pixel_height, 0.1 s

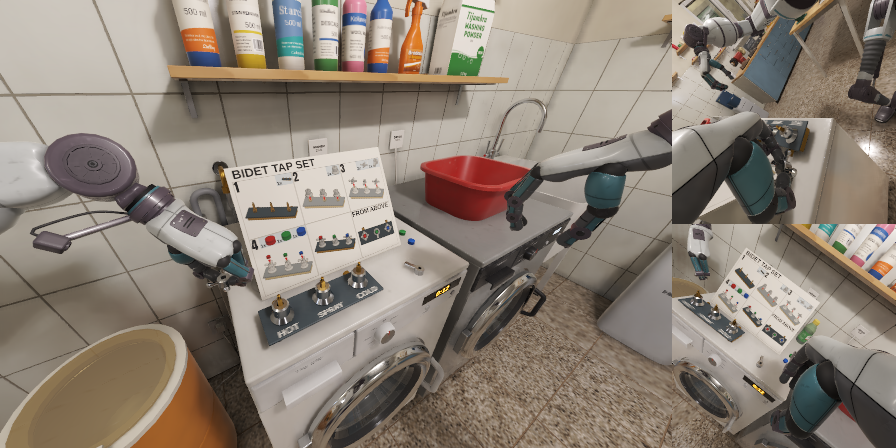R 365 211 335, 0 100 -1, -61 0 79, 47, tips 21 24 153, 30 91 155, 6 92 155. L -210 320 316, 3 97 25, -99 -2 17, 8, tips 24 -37 133, 26 -76 135, 9 -55 79. Base. Head -8 31. Camera 413, 0 52 85, 100 0 0

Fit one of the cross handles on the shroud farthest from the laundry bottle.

R541227201500500500499t500500500 L256279102499507499492t501492497i501509496m500500500 B500500500 E500500
